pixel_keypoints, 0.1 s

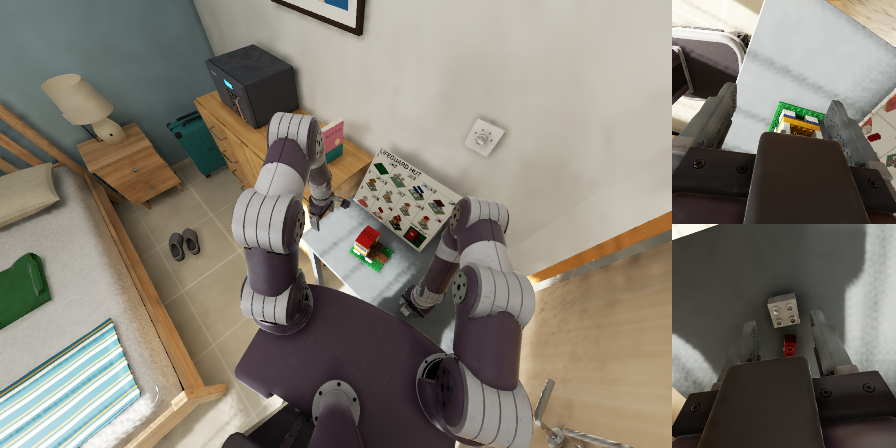R 278 313 844, 0 54 84, -64 -65 41, 54. L -50 -23 877, 0 52 85, 51 -73 45, 94. Base. Camera 935, 0 -53 -85

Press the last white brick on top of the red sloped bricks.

R580612518577634519564615513 L485461500494474500478506500 B500500500
